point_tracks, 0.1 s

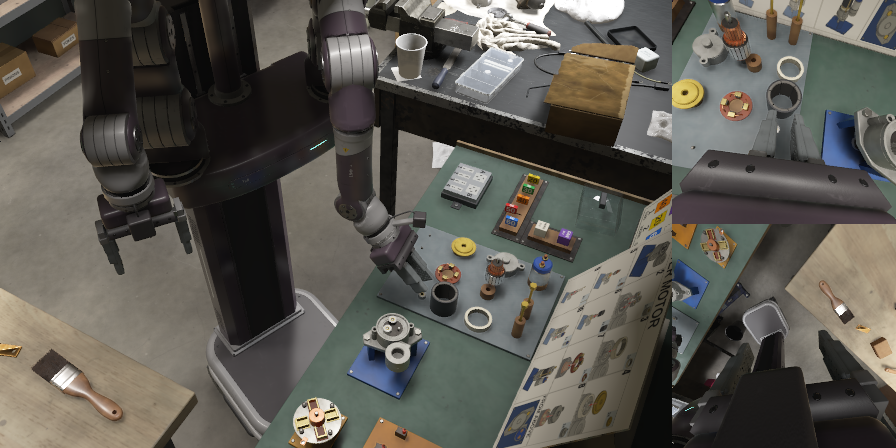R -281 44 1021, 3 68 73, -93 29 -23, 94. L 172 114 1332, 61 71 34, -44 67 -60, 23. Base. Camera 1119, -4 -68 -73
0: (131.6, 196.2, 0.933)
1: (188.2, 240.8, 1.034)
2: (114.4, 263.3, 1.008)
10: (386.1, 237.6, 1.291)
11: (417.2, 287.7, 1.320)
12: (425.0, 272.5, 1.345)
base: (0.000, 0.000, 0.000)

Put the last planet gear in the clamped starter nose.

0: (131.8, 195.9, 0.934)
1: (188.3, 240.6, 1.034)
2: (114.5, 263.1, 1.008)
10: (386.5, 235.8, 1.312)
11: (416.9, 287.6, 1.329)
12: (426.9, 273.3, 1.353)
